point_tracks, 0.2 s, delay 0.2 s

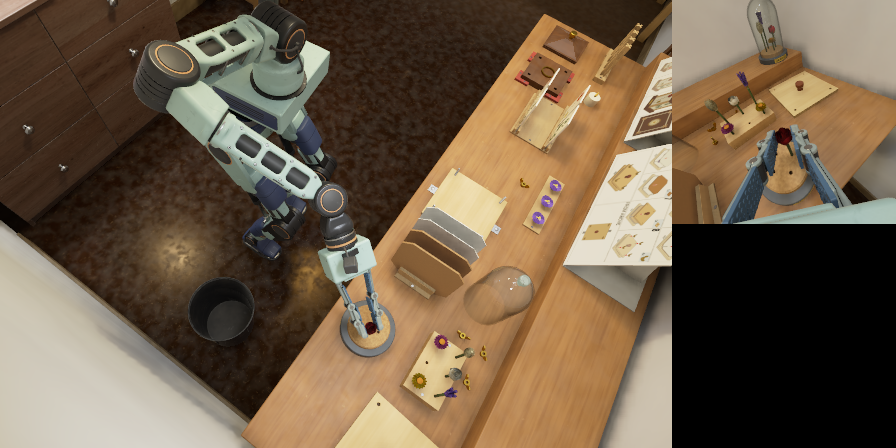R 69 209 879, 30 92 25, -89 37 -28, 25. Base. Camera 991, 11 -42 -90
0: (350.8, 271.5, 0.849)
1: (376.8, 317.8, 0.885)
2: (358.4, 327.1, 0.873)
base: (0.000, 0.000, 0.000)

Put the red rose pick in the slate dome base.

0: (350.1, 273.2, 0.859)
1: (374.7, 319.4, 0.895)
2: (358.8, 327.5, 0.883)
